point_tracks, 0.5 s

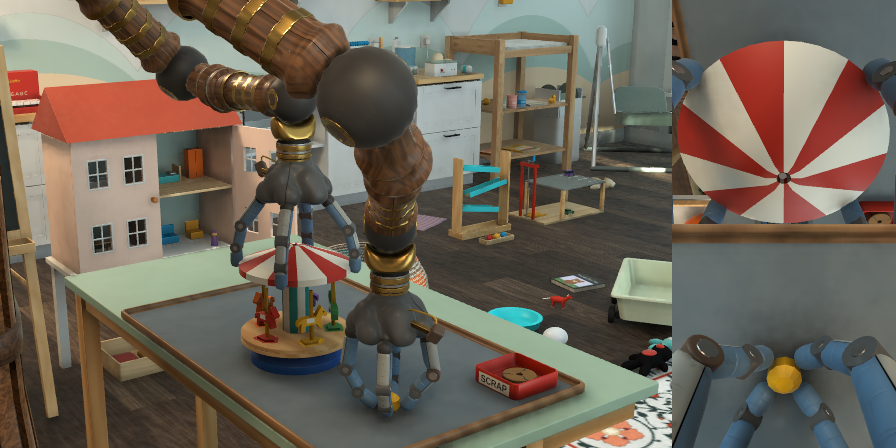R 82 273 1492, 1 97 26, -98 -4 17, 34, tips 0 -27 178, 27 0 177, 0 27 177, -27 0 177. L -70 63 1660, 0 96 26, 18 -26 95, 188, tips 0 104 180, 104 0 179, 0 -104 179, -104 0 179. Camera 679, -1 -97 -26
0: (388.4, 325.9, 1.461)
1: (405.3, 399.3, 1.487)
2: (370.7, 396.8, 1.497)
3: (0.000, -0.027, 0.178)
4: (0.027, 0.000, 0.177)
5: (0.000, 0.027, 0.177)
6: (-0.027, 0.000, 0.177)
10: (293.5, 191.9, 1.629)
11: (306.7, 242.6, 1.759)
12: (280.6, 278.1, 1.561)
13: (0.000, 0.104, 0.180)
14: (0.104, 0.000, 0.179)
15: (0.000, -0.104, 0.179)
16: (-0.104, 0.000, 0.179)

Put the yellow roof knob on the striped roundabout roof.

0: (388.5, 323.3, 1.459)
1: (398.6, 396.4, 1.488)
2: (377.6, 394.9, 1.493)
3: (0.000, -0.019, 0.176)
4: (0.018, 0.000, 0.175)
5: (0.000, 0.018, 0.175)
6: (-0.018, 0.000, 0.175)
10: (293.4, 201.4, 1.633)
11: (306.8, 251.2, 1.764)
12: (280.6, 287.9, 1.565)
13: (0.000, 0.105, 0.180)
14: (0.105, 0.000, 0.179)
15: (0.000, -0.105, 0.179)
16: (-0.105, 0.000, 0.179)
